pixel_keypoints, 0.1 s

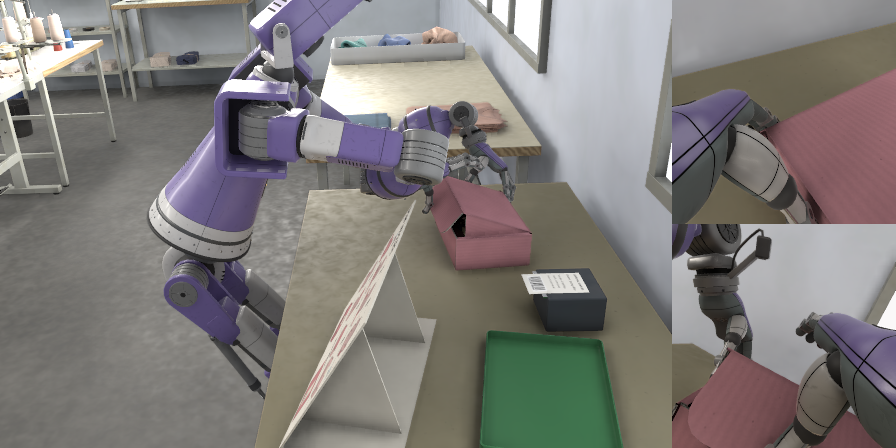R 290 -83 1672, 68 52 52, 69 -69 -22, 96, tips 14 -37 105, 21 130 107, 4 131 108, -13 130 104. L 385 -72 1756, -26 97 -5, -96 -25 8, 96, tips 18 11 122, 20 -107 124, 4 -106 125, -13 -107 122. Base. Camera 1579, -5 -90 -43

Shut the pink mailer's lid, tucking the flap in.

R596400497608465497643416496t501500500i500499499 L658392500626451501667467501t496496501i501501500m500500500r500500500 B500500500
